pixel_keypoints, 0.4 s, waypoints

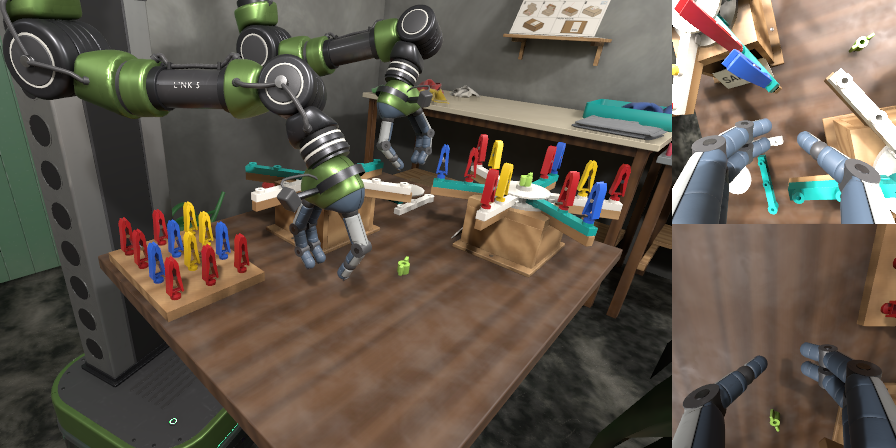R -10 54 584, -5 90 42, -78 -30 56, 36, tips 0 -27 145, 12 26 147, -12 26 147. L 145 -129 828, 22 92 33, -88 33 -34, 28, tips 0 23 145, 12 -22 147, -12 -22 147. Base. Camera 354, 5 -91 -42

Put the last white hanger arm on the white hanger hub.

R496435500508567498477544502t500500500i500500500m500500500 L556322570565410569590394540t500500500i500500500m500500500 B500500500
